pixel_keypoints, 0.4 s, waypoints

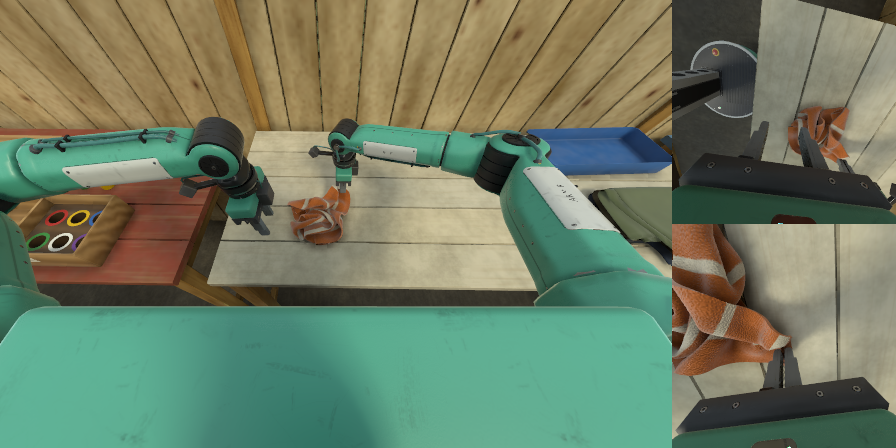R 24 -124 775, 0 52 85, 1 -85 52, 4. L -164 -7 524, 9 53 84, 0 -85 53, 44. Base. Head 0 58. Camera 1438, 0 -53 -85

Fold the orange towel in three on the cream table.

R508387421507434434507430428 L407443500432477500427512500 B500500500 E500500
